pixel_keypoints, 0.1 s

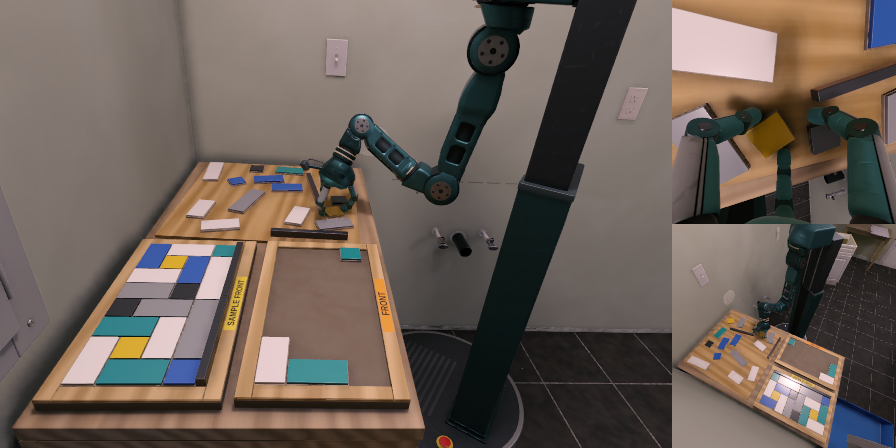R -16 -56 1195, -18 71 68, 56 -49 66, 62, tips 0 -39 153, 34 20 152, -34 20 152. Base. Camera 565, 6 -87 -49

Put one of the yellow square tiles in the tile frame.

R501422500488479506499464494t500511500i490494500m510494500 B500500500
